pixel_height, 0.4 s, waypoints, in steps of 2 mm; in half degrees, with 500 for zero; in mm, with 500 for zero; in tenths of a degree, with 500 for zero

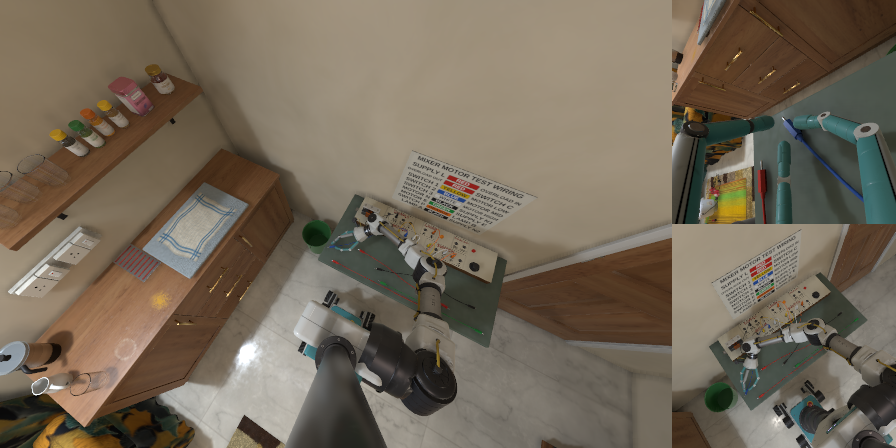R -9 1195 427, -81 57 -13, 57 82 9, 26, tips 0 -19 199, 16 10 199, -17 10 199. Base. Camera 1992, 0 91 42, 100 0 0

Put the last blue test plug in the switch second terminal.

R333244391500501500499i500500500m500500500
